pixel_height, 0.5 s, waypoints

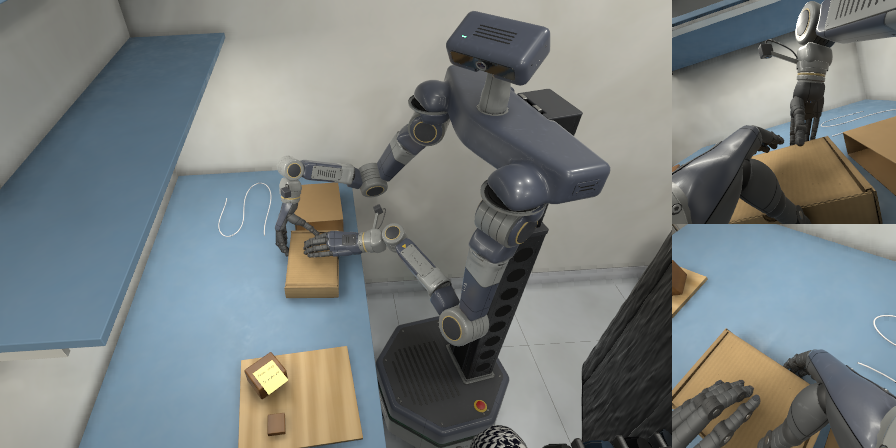R -143 955 976, 55 77 -33, -83 52 -19, 96, tips 15 -12 123, 21 103 125, 4 105 126, -12 107 121, -28 103 103. L -70 958 953, -56 76 32, 83 52 19, 96, tips 15 15 122, 21 -105 125, 4 -106 126, -12 -107 122, -28 -105 102. Base. Camera 1026, -2 67 74, 100 3 0

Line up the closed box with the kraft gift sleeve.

R306236070500501498490t500499500i500490502m499496500r500500501l500501499 L327242069500501502494t500483505i500499500m500500500r500500500l500500500 B500500500
